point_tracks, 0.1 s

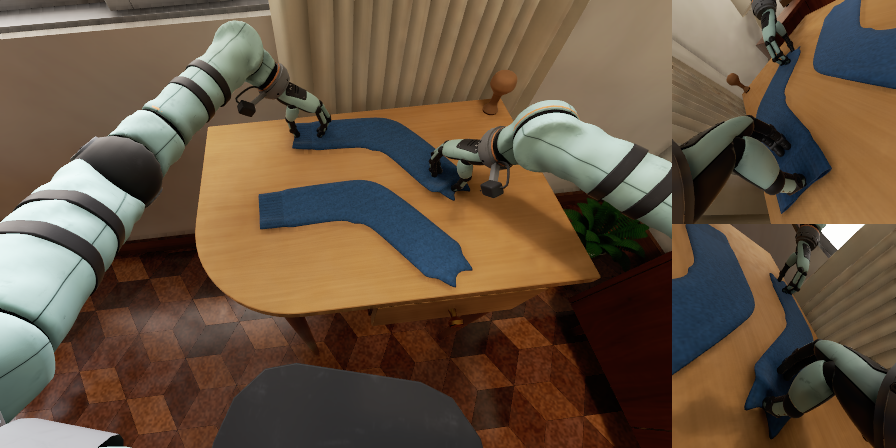R 210 -87 600, 2 49 87, -61 -68 40, 34, tips 12 16 105, 17 62 105, 3 62 105. L -58 -197 670, 2 49 87, -100 8 -2, 35, tips 12 -14 105, 17 -62 105, 3 -62 105. Base. Camera 650, -3 -49 -87
0: (466.2, 130.9, 0.495)
1: (455.3, 186.7, 0.589)
2: (434.1, 169.2, 0.610)
3: (0.012, 0.016, 0.105)
4: (0.017, 0.062, 0.105)
5: (0.003, 0.062, 0.105)
10: (301.3, 81.9, 0.566)
11: (295.0, 132.3, 0.670)
12: (320.6, 130.5, 0.670)
13: (0.012, -0.014, 0.105)
14: (0.017, -0.062, 0.105)
15: (0.003, -0.062, 0.105)
base: (0.000, 0.000, 0.000)

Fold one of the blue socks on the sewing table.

0: (463.6, 131.0, 0.501)
1: (451.8, 185.1, 0.595)
2: (434.1, 170.6, 0.614)
3: (0.012, 0.021, 0.105)
4: (0.017, 0.059, 0.105)
5: (0.003, 0.057, 0.105)
10: (303.6, 83.2, 0.570)
11: (298.6, 133.0, 0.674)
12: (320.5, 131.5, 0.675)
13: (0.013, -0.019, 0.105)
14: (0.017, -0.058, 0.105)
15: (0.003, -0.058, 0.105)
